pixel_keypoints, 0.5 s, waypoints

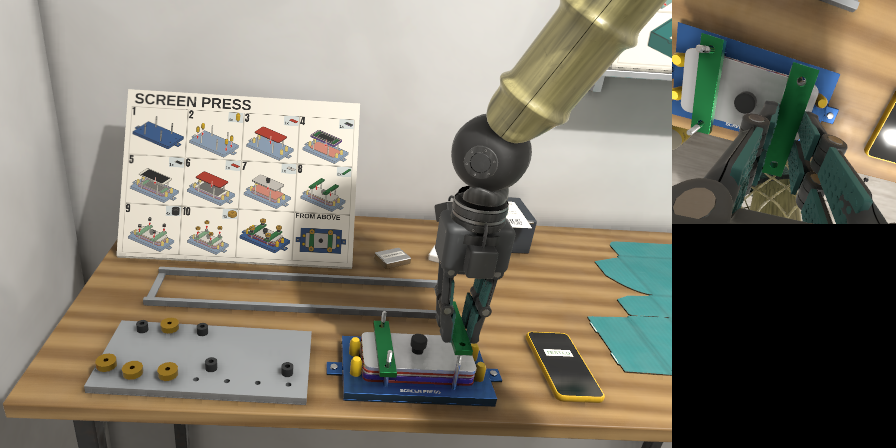R 160 126 731, -6 89 45, 100 5 4, 21. Base. Camera 533, 7 -89 -46

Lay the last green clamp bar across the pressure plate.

R635529505608648505631648504 B500500500
